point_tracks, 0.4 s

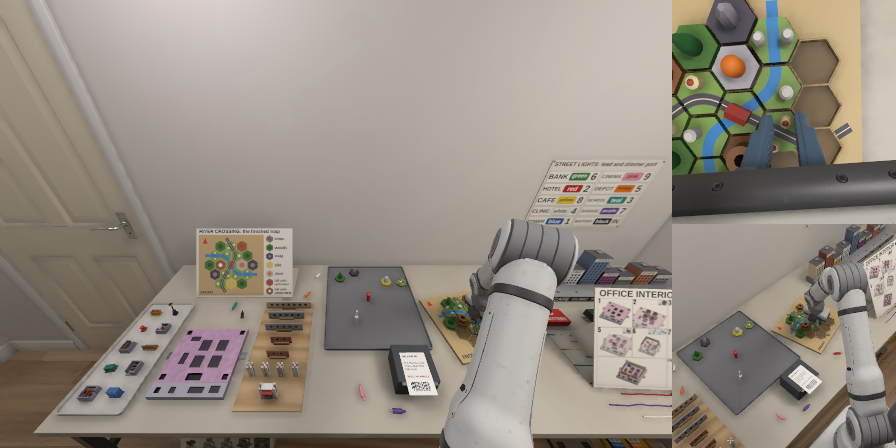R 524 362 808, 29 79 53, 23 48 -85, 20. Base. Camera 770, 0 -87 -50
0: (482.3, 303.2, 0.744)
1: (476.1, 318.6, 0.825)
2: (484.7, 328.1, 0.791)
base: (0.000, 0.000, 0.000)

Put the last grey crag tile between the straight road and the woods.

0: (461.5, 287.3, 0.764)
1: (454.2, 302.1, 0.853)
2: (465.5, 312.7, 0.811)
